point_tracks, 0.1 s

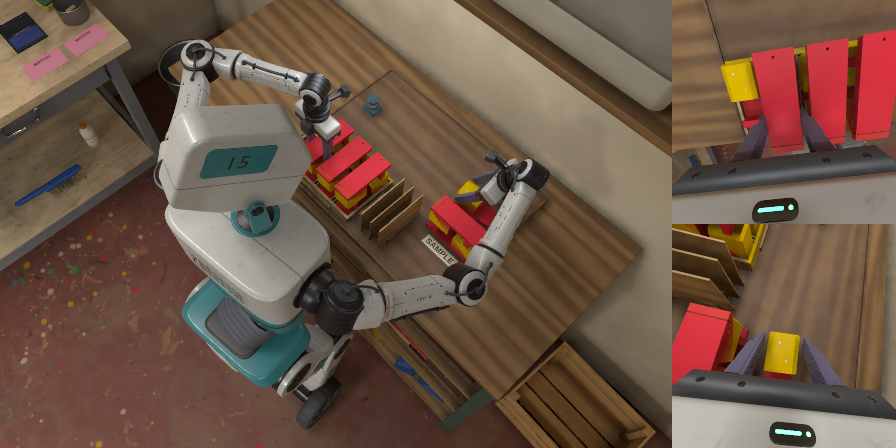R 364 -94 1573, -35 8 93, 68 -66 31, 69. L -45 -205 1591, 1 44 90, 67 66 -33, 55. Base. Camera 1458, -2 -44 -90
0: (494.6, 182.5, 1.461)
1: (457.7, 199.3, 1.559)
2: (477.6, 178.3, 1.587)
10: (316.9, 123.3, 1.483)
11: (327.6, 157.4, 1.579)
12: (309.8, 140.6, 1.604)
base: (0.000, 0.000, 0.000)

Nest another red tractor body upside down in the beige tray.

0: (492.5, 185.5, 1.476)
1: (456.2, 201.9, 1.574)
2: (475.9, 181.1, 1.601)
10: (316.8, 124.4, 1.488)
11: (326.4, 157.2, 1.585)
12: (311.0, 142.7, 1.607)
